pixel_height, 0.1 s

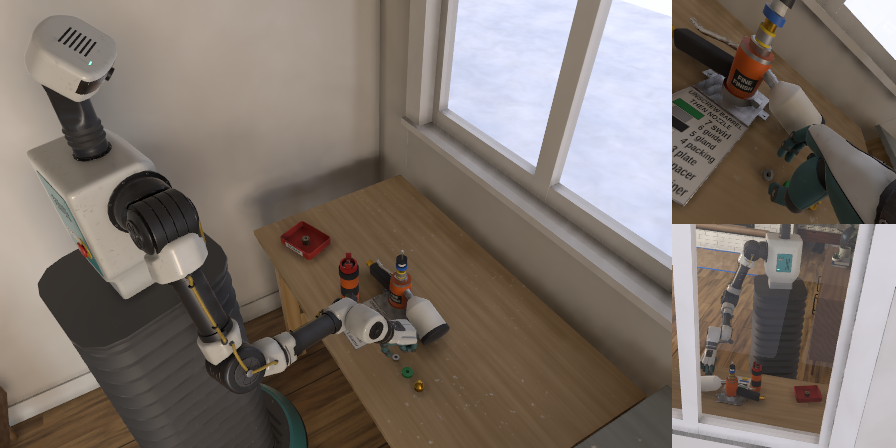R 101 1161 805, 0 100 0, 87 0 50, 38, tips 15 21 124, 23 73 125, 6 73 125, -10 40 66, -21 39 60. Base. Camera 1213, -3 66 75, 100 5 0

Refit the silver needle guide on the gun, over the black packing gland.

R396352031500500500501t500501500m500500500r500500500l500500500 B500500500
